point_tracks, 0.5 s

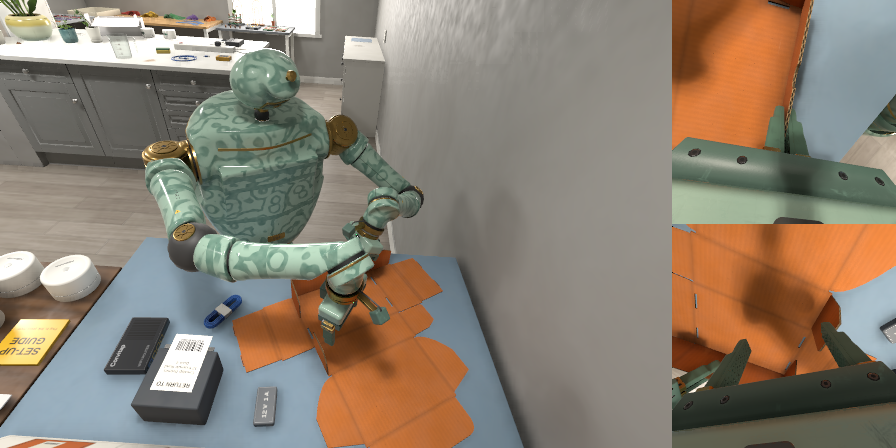R 12 206 682, -2 68 73, -50 63 -60, 91. L 30 122 877, -43 82 39, -44 -56 70, 2. Base. Camera 690, 5 -78 -63
0: (342.9, 289.2, 0.594)
1: (352.6, 298.9, 0.715)
2: (327.3, 340.7, 0.648)
10: (366.0, 232.4, 0.831)
11: (343.8, 264.7, 0.885)
12: (347.6, 270.0, 0.869)
base: (0.000, 0.000, 0.000)

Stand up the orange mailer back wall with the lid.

0: (328.3, 293.7, 0.569)
1: (320.2, 290.4, 0.701)
2: (325.2, 348.5, 0.628)
10: (365.3, 234.2, 0.836)
11: (343.5, 266.3, 0.890)
12: (346.9, 271.2, 0.876)
